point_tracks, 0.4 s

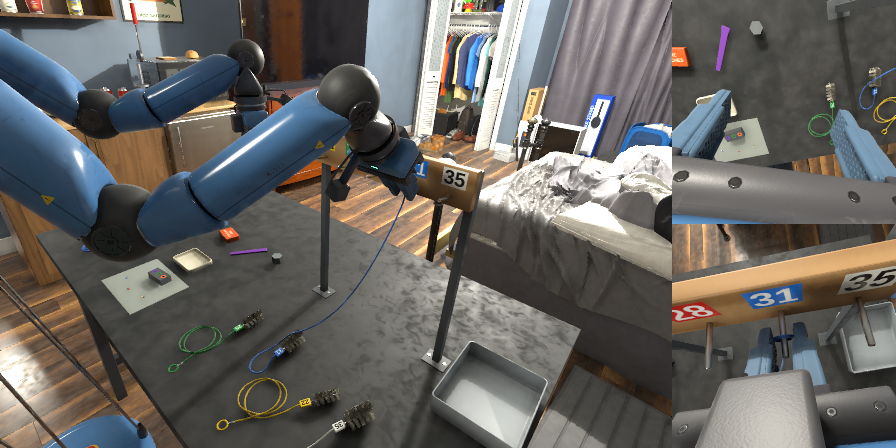R 115 -60 619, 44 41 80, 74 34 -58, 19. L -184 -143 864, 1 89 46, 42 41 -81, 94. Camera 617, 3 -88 -47
0: (378.1, 146.5, 0.523)
1: (393.5, 184.2, 0.630)
2: (413.0, 190.6, 0.608)
10: (250.7, 109.3, 0.809)
11: (263.1, 169.0, 0.818)
12: (251.1, 155.6, 0.910)

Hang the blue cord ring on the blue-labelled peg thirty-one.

0: (380.7, 148.6, 0.530)
1: (400.1, 187.0, 0.631)
2: (410.1, 190.3, 0.620)
10: (250.7, 109.3, 0.809)
11: (263.0, 169.0, 0.818)
12: (251.0, 155.6, 0.910)
